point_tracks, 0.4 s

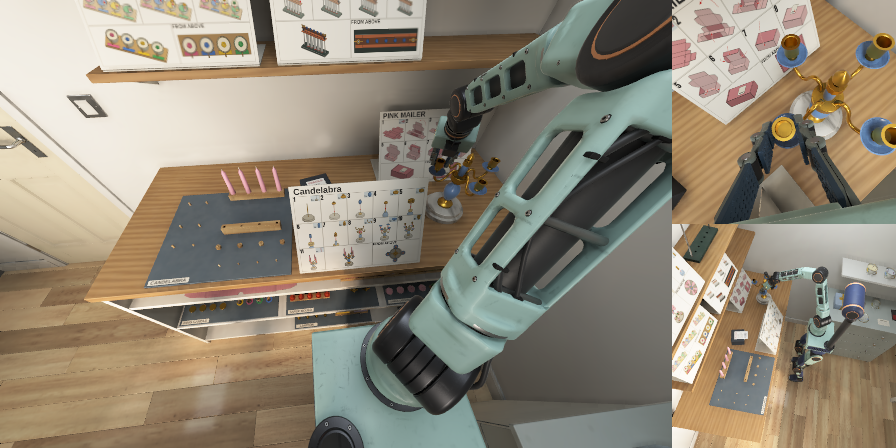R 343 -208 732, 22 17 96, 93 27 -26, 29. Base. Head -7 53. Camera 716, 0 -60 -80
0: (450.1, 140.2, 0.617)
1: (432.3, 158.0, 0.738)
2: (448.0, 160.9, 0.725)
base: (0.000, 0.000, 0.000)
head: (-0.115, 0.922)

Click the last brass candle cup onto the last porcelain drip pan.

0: (448.8, 143.8, 0.625)
1: (433.0, 161.0, 0.745)
2: (445.3, 163.4, 0.735)
